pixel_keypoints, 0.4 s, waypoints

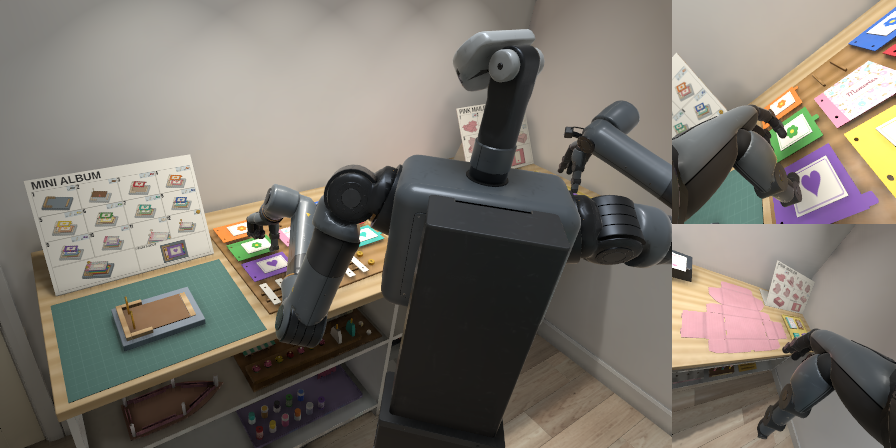R 617 -121 1246, -7 85 52, 21 -50 84, 96, tips 17 -13 122, 29 106 123, 6 107 125, -18 107 121. L -204 55 1363, -7 85 52, 62 44 -65, 35, tips 17 -11 116, 27 -82 117, 6 -44 75, -13 -40 66. Base. Camera 847, 7 -85 -52

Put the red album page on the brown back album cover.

R747366500 L468455580473513575460499576t500501498i500499499m500500501r500500501 B500500500
